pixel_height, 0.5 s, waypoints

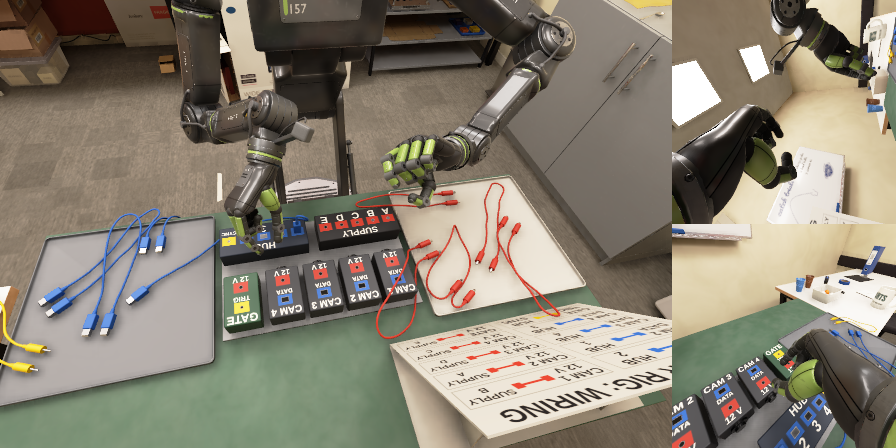R -99 490 292, 30 84 -46, -73 -11 -68, 13, tips 15 27 124, 15 66 125, 6 44 74, -10 40 66, -21 39 59. L 123 372 310, -32 10 -94, 77 61 -20, 14, tips 17 -27 107, 17 -67 108, 6 -43 75, -10 -40 66, -22 -39 60. Base. Camera 625, 4 82 56, 100 -5 0

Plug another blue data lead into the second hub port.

R223265125515438519499t500500500i500500500m500500500r500500500l500500500 L402195253500500500501t500500500i499500500m500500500r500500500l500500500 B500500500
